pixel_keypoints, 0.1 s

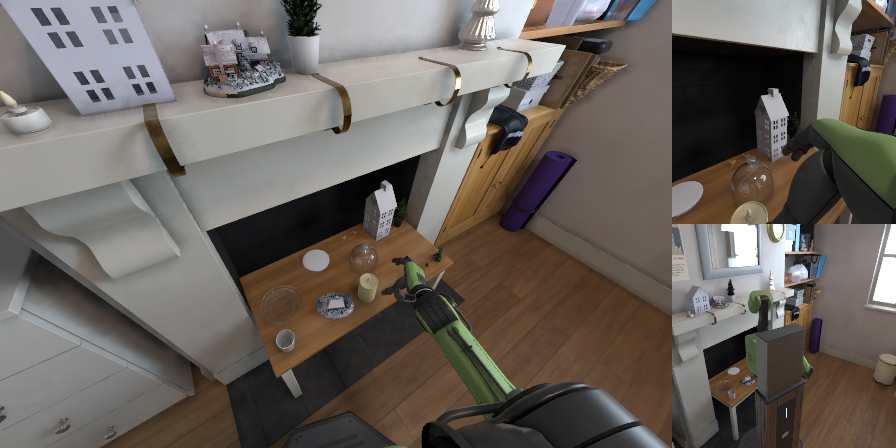R 170 162 736, -44 26 86, 45 -77 46, 94, tips 15 -8 124, 23 101 125, 7 101 125, -10 40 66. Base. Head -14 45. Camera 868, 0 -71 -70

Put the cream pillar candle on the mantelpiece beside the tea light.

R580578541544599535558559529t500500500i500500500m500499500r500500500 B500500500 E500499
